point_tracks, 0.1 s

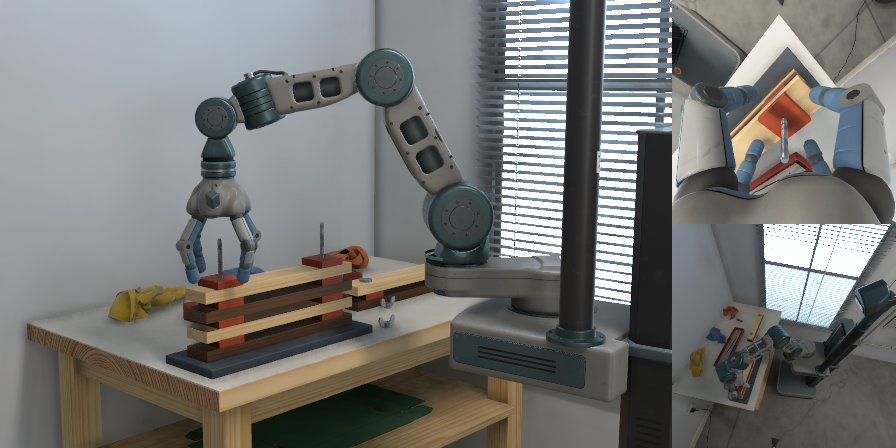R -200 78 1629, 0 99 15, -72 -11 69, 95, tips 0 -58 157, 56 0 157, 0 56 157, -57 0 157. Base. Camera 1337, 0 -99 -16
0: (218.0, 199.1, 1.610)
1: (241.2, 272.5, 1.589)
2: (198.9, 263.3, 1.668)
3: (0.000, -0.058, 0.157)
4: (0.056, 0.000, 0.157)
5: (0.000, 0.056, 0.157)
6: (-0.057, 0.000, 0.157)
base: (0.000, 0.000, 0.000)

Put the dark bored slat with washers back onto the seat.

0: (217.4, 179.8, 1.605)
1: (241.3, 253.4, 1.583)
2: (197.4, 244.7, 1.664)
3: (0.000, -0.059, 0.157)
4: (0.060, 0.000, 0.157)
5: (0.000, 0.060, 0.157)
6: (-0.060, 0.000, 0.157)
